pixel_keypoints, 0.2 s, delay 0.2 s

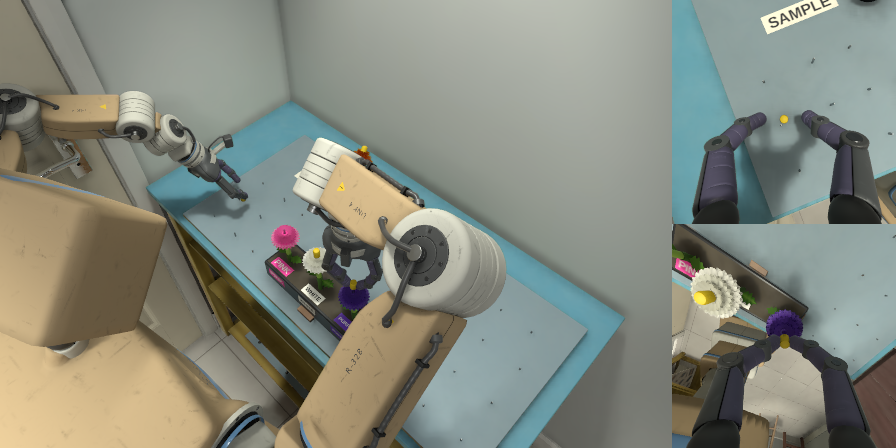R 29 99 851, 4 63 77, 96 19 -21, 7, tips 0 -11 146, 0 12 147. L -232 -90 1183, 49 38 79, 41 70 -59, 41, tips 0 29 146, 0 -29 147. Base. Camera 917, -4 -63 -78

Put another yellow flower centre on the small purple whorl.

R515528512510588510521591512t500507497i500491496 L368407500406456498399429502t500501500i500500500 B500500500
